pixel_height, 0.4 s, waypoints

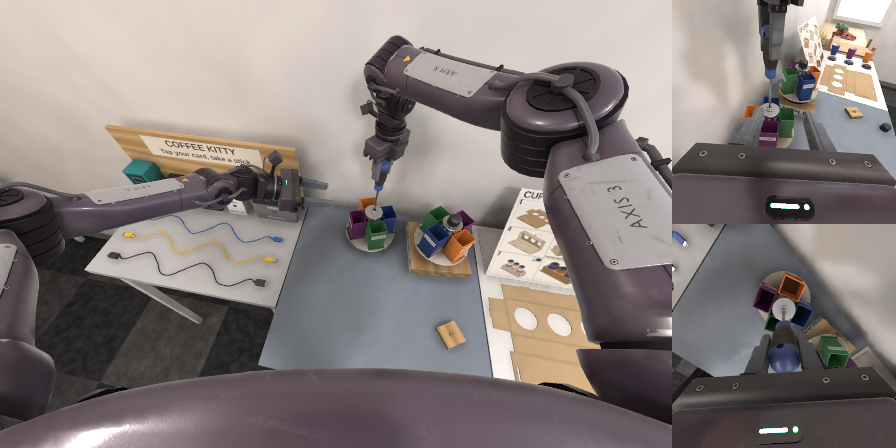R 124 484 515, 0 100 1, 77 0 64, 33. L -30 507 456, 93 34 14, 15 -1 -99, 52. Base. Camera 793, 0 82 58, 100 0 0

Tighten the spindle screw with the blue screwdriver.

R380172306500601500467 L324193286 B500500500
